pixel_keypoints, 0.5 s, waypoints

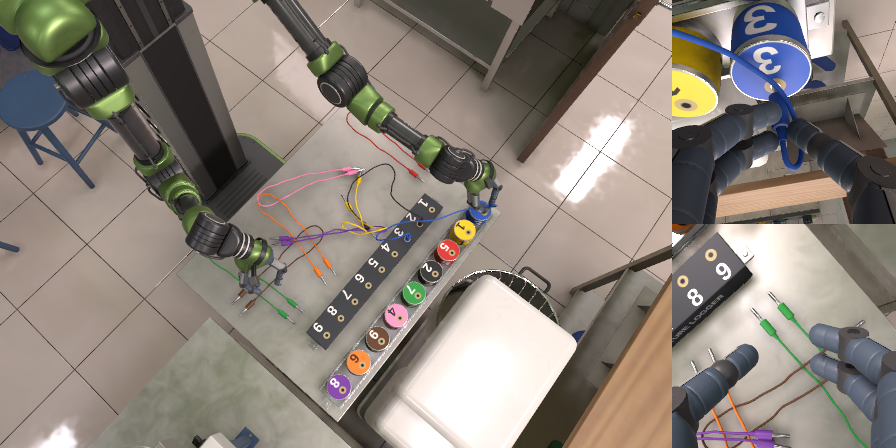R -173 150 1203, 17 66 73, -96 27 -2, 35, tips 0 -27 146, 12 26 146, -12 26 146. L 428 -55 1351, 41 60 69, 81 -59 3, 5, tips 0 11 146, 12 -10 146, -12 -10 147. Base. Camera 1369, 1 -33 -94

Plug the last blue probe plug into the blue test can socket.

R417543500t500500500i500501500m500500500 L641427500652467500647472500t500487496i500510498m500510497 B500500500
